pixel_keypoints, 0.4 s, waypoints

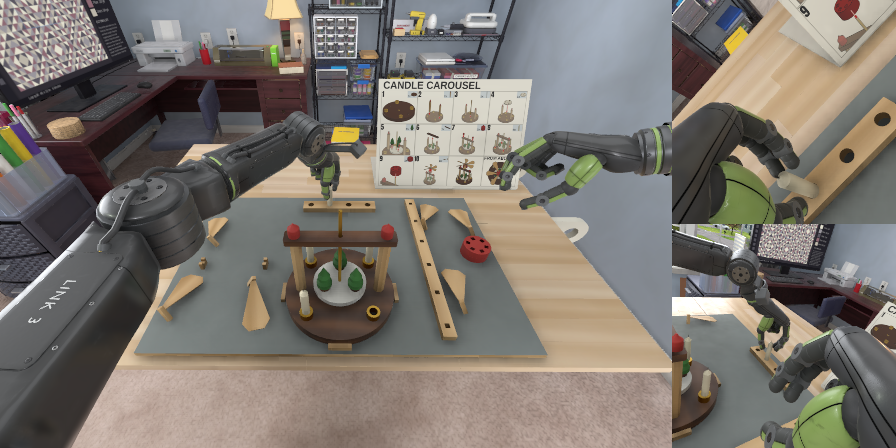R 282 -49 445, -55 63 54, -59 -76 29, 24, tips 15 27 124, 24 66 125, 6 66 125, -10 40 66, -21 39 60. L -17 -86 734, 1 74 67, -26 65 -72, 23, tips 15 -28 124, 24 -66 125, 6 -66 125, -10 -40 66, -22 -39 59. Base. Head 0 42. Camera 501, 0 -74 -67

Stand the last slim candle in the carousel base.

R761357500692469498668434501t500499500i500501500r500500499l501500499 L491385503491456507494443499t500495500i500504500m500504500r500500499l500500500 B500500500
